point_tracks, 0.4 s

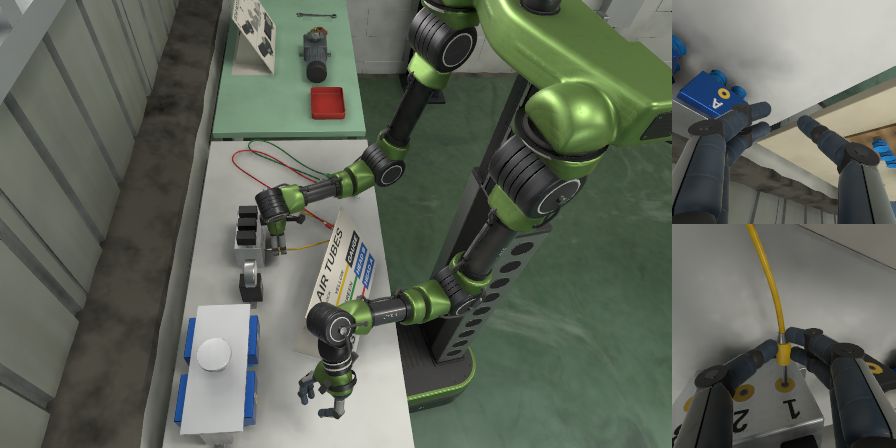R -172 74 1370, 2 76 65, 11 65 -75, 7, tips 0 -14 143, 12 10 146, -12 12 146. L -45 403 996, -37 72 59, 70 63 -32, 27, tips 0 22 146, 12 -21 147, -12 -21 147. Base. Camera 2057, 4 -61 -79
0: (274.9, 217.1, 1.292)
1: (279.1, 243.8, 1.381)
2: (279.3, 250.0, 1.360)
3: (0.000, -0.014, 0.143)
4: (0.012, 0.010, 0.146)
5: (-0.012, 0.012, 0.146)
10: (334.8, 375.5, 0.925)
11: (322.2, 411.0, 0.989)
12: (307.8, 395.1, 1.004)
13: (0.000, 0.022, 0.146)
14: (0.012, -0.021, 0.147)
15: (-0.012, -0.021, 0.147)
base: (0.000, 0.000, 0.000)

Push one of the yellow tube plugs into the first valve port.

0: (267.0, 217.0, 1.290)
1: (271.7, 244.6, 1.376)
2: (271.7, 249.1, 1.361)
3: (0.000, 0.009, 0.132)
4: (0.012, -0.010, 0.136)
5: (-0.012, -0.008, 0.137)
10: (334.8, 375.5, 0.925)
11: (322.3, 411.1, 0.988)
12: (307.7, 395.0, 1.004)
13: (0.000, 0.023, 0.146)
14: (0.012, -0.022, 0.147)
15: (-0.012, -0.022, 0.147)
